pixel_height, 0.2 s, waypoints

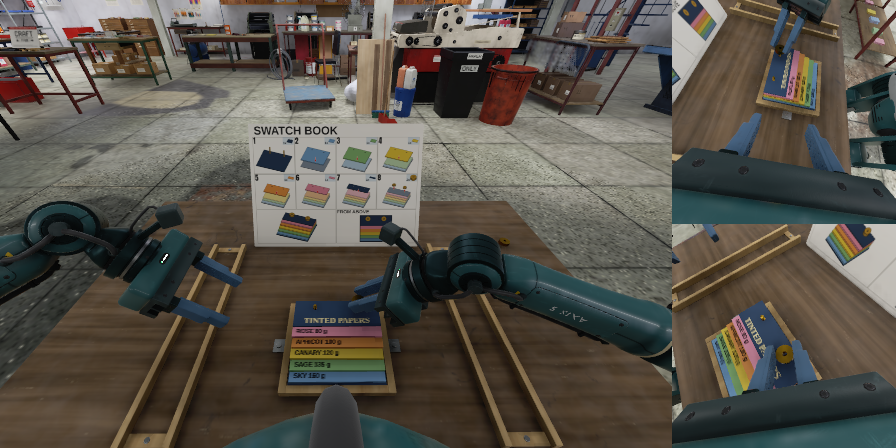R 42 402 277, -64 73 25, 36 -1 93, 24. L -172 351 242, 70 71 1, 0 1 -100, 62. Base. Head 0 39. Camera 477, 0 64 77, 100 0 0

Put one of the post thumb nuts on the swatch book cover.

R359300071500500500488 L226298127 B500500500
